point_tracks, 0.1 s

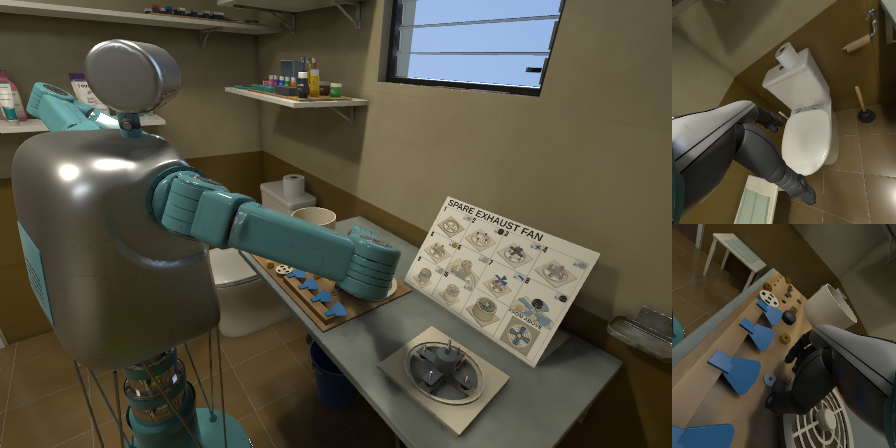R -7 179 1010, -4 90 42, -44 -40 81, 18, tips 16 23 106, 17 70 108, 6 43 74. L -559 -111 1296, -4 91 42, -28 40 -87, 96, tips 15 12 123, 21 -106 124, 4 -106 125. Base. Camera 627, 4 -91 -42
0: (334.5, 248.4, 0.959)
1: (335.6, 287.6, 0.995)
2: (329.9, 280.5, 1.025)
3: (0.016, 0.023, 0.106)
4: (0.017, 0.070, 0.108)
5: (0.006, 0.043, 0.074)
10: (182.2, 162.5, 1.246)
11: (176.4, 198.8, 1.246)
12: (196.7, 188.9, 1.347)
13: (0.015, 0.012, 0.123)
14: (0.021, -0.106, 0.124)
15: (0.004, -0.106, 0.125)
base: (0.000, 0.000, 0.000)

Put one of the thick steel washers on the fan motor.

0: (334.5, 254.9, 0.968)
1: (335.6, 293.5, 1.004)
2: (330.0, 286.3, 1.035)
4: (0.017, 0.069, 0.107)
10: (182.2, 162.5, 1.246)
11: (176.5, 198.8, 1.246)
12: (196.7, 188.9, 1.347)
